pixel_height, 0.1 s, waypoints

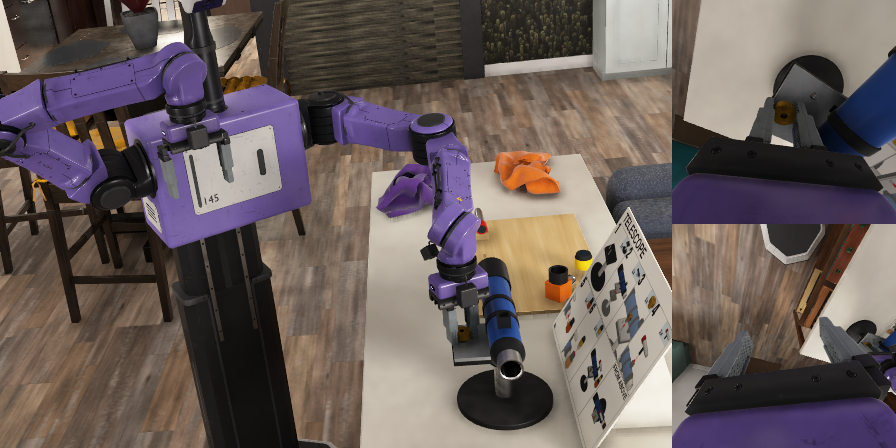R -316 612 1531, 0 100 0, 89 0 46, 94. L 121 911 1416, 0 100 -1, 95 0 30, 28. Base. Camera 1064, -5 43 90, 99 12 0

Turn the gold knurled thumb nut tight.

R200182451 L461332153501573499472 B501500500
